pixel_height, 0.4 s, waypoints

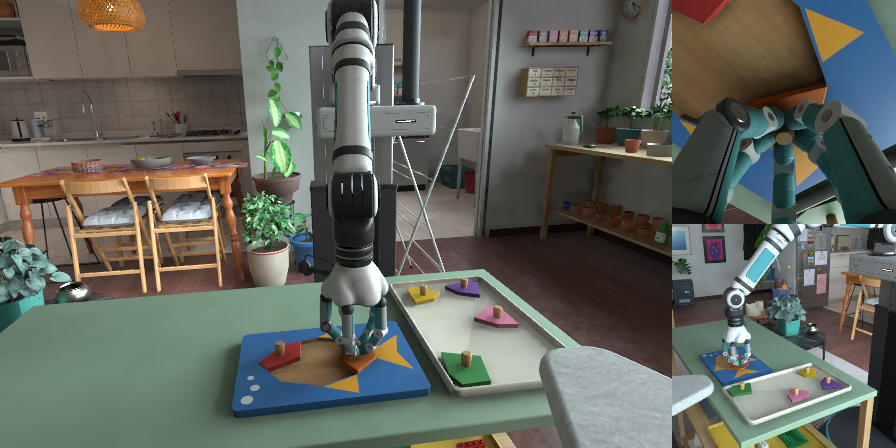R 22 383 597, 0 100 0, 100 0 4, 10, tips 0 -13 145, 12 -4 146, 8 11 145, -8 11 145, -13 -4 145. Base. Camera 416, -1 28 96, 100 3 0

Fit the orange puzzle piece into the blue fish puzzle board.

R355344032500501500501t500499500i501500500m500501500r500501500l499500500 B500500500
